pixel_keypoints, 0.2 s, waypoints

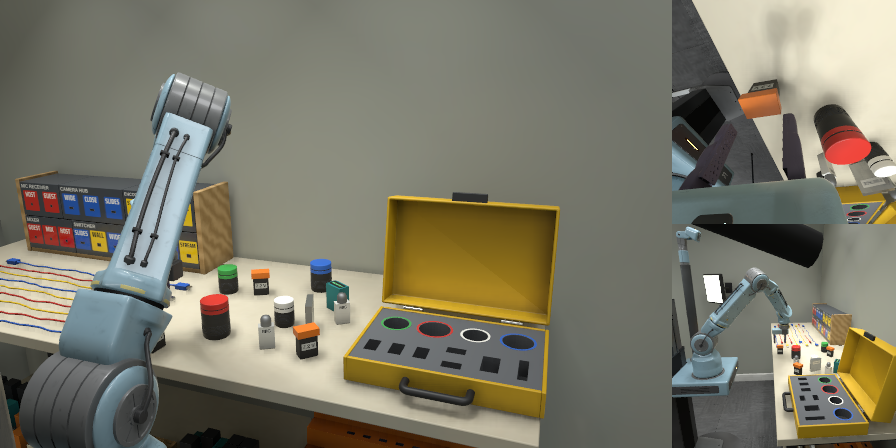R -351 160 1115, -2 96 29, 38 -26 89, 56. Base. Camera 544, -2 -96 -27

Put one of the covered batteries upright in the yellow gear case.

R317532505310627501337604505 B500500500
